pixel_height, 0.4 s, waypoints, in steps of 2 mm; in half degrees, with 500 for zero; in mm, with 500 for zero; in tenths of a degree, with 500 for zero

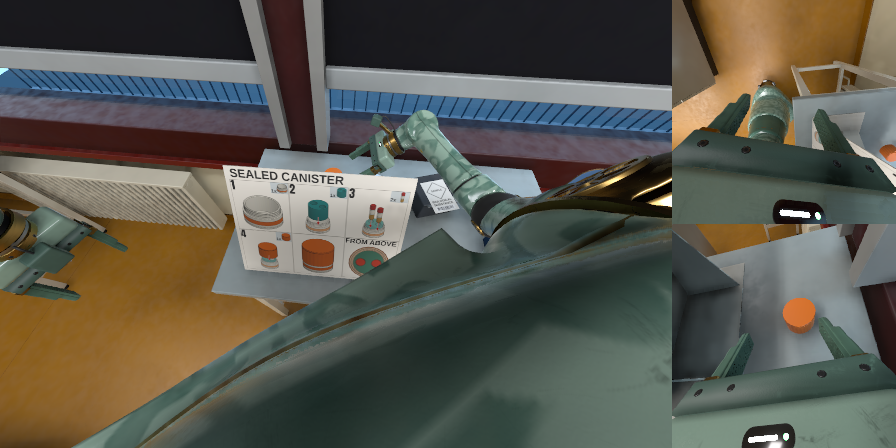R 57 522 495, -76 65 -2, -1 2 100, 92. L -438 395 128, 0 100 0, 42 0 91, 89. Base. Camera 1477, 0 87 49, 100 0 0

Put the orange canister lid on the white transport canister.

R337170456501520497500 L094268541
